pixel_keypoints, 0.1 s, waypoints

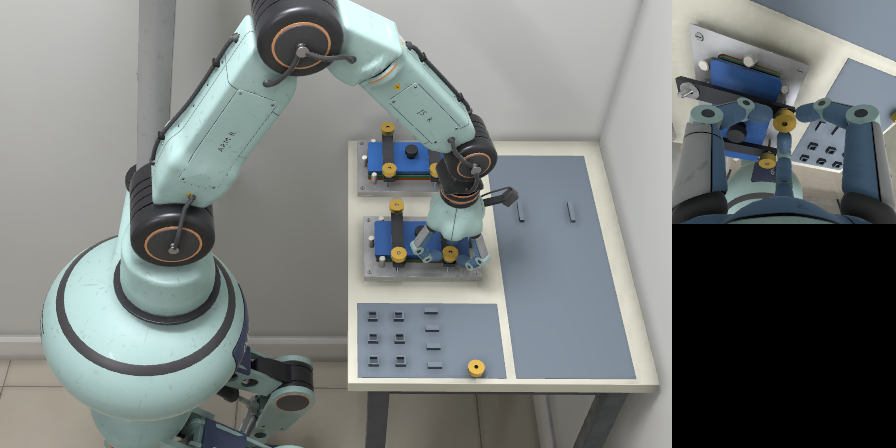R 187 52 1467, 0 64 77, -22 75 -63, 29, tips 0 -23 132, 20 11 133, -19 11 133. Base. Camera 1209, -1 -64 -77

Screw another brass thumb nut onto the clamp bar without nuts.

R619473500605531498620560502t500500500i500500500m500500500 B499500500
